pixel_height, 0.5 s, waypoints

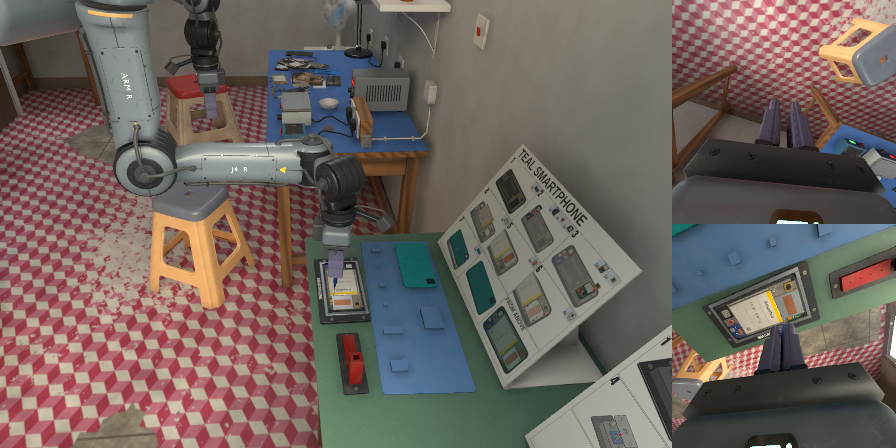R 18 632 736, -1 100 0, -8 0 -100, 7. L -325 530 1260, 0 100 -1, -31 1 95, 15. Base. Camera 721, 2 58 82, 100 -3 0

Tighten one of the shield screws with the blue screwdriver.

R335267089500393500493 L211111191 B500500500
